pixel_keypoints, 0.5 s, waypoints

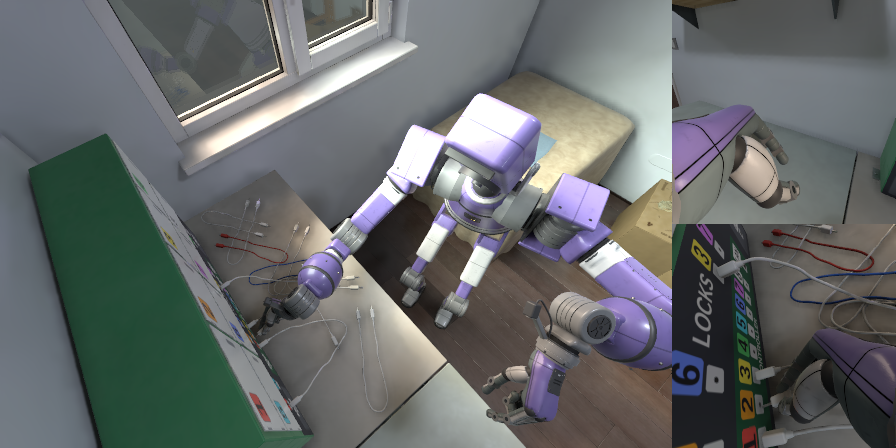R -222 315 966, -52 82 24, -21 -39 89, 0, tips 7 39 123, 16 57 126, 7 45 63, -10 43 56. L 290 332 600, -54 53 65, 11 -73 68, 13, tips 15 -27 124, 15 -67 125, 6 -44 74, -10 -40 66. Base. Camera 1006, -7 -54 -84

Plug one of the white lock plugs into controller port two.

R447606502t513532485i506468482m500500500r500499501 L716743500650746503655780497t500501500i500500500m500500500r500499500 B500500500
